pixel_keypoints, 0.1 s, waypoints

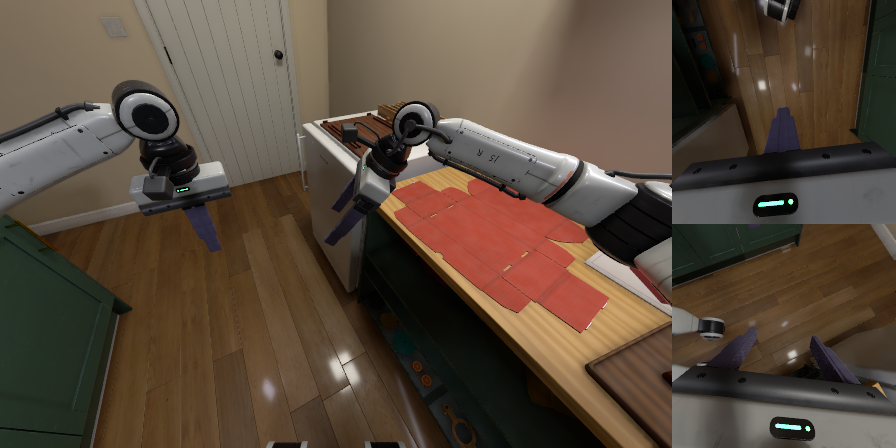R -2 -5 514, -49 58 64, 13 -68 72, 100. L -256 41 468, -4 72 69, -88 30 -36, 0. Base. Head 0 43. Camera 458, 0 -73 -69

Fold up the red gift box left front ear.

R528441501494525500500471500 L353459499370531497384525501 B560502519 E501500
